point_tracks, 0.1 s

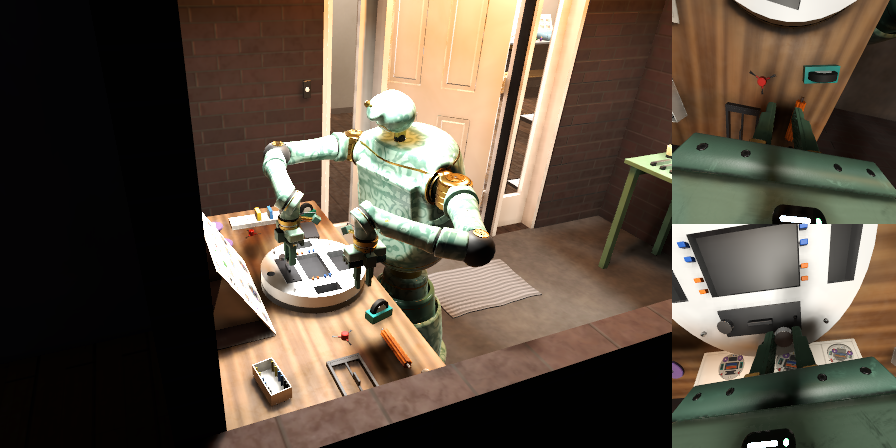R -144 110 1609, -3 87 49, 47 44 -76, 24. L 76 166 1443, -2 88 48, 93 -16 34, 24. Base. Camera 1022, 3 -87 -49
0: (288.6, 224.8, 1.550)
1: (286.6, 254.5, 1.626)
2: (292.2, 261.3, 1.592)
10: (364.0, 245.4, 1.385)
11: (368.9, 280.0, 1.451)
12: (354.8, 283.1, 1.436)
base: (0.000, 0.000, 0.000)

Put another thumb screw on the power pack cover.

0: (291.5, 232.5, 1.545)
1: (288.8, 263.0, 1.615)
2: (295.1, 268.2, 1.591)
10: (363.9, 245.2, 1.386)
11: (368.8, 279.8, 1.451)
12: (354.7, 282.9, 1.436)
